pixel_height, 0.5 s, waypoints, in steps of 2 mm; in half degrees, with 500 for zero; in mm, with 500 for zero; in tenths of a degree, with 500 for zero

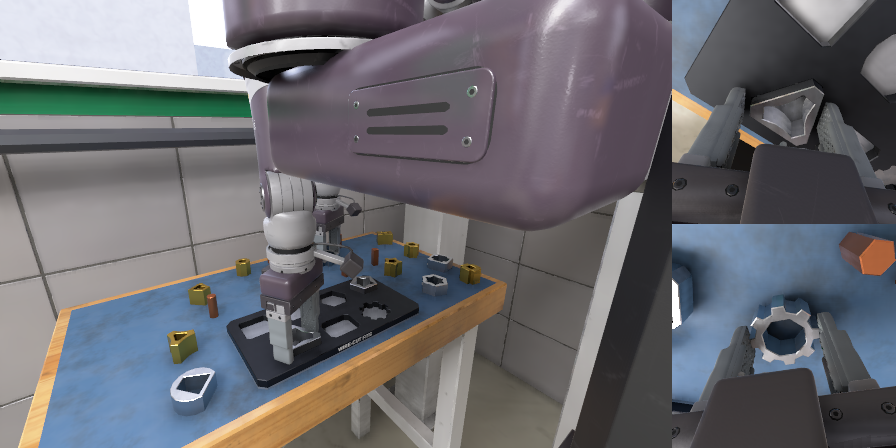R -25 308 742, 0 100 0, 50 0 86, 57. L -63 305 398, 1 100 -1, 43 0 90, 65. Base. Camera 1134, 0 29 96, 100 1 0

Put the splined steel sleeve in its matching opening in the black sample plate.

R329243429500501500490 L283324426500500500500 B500500500
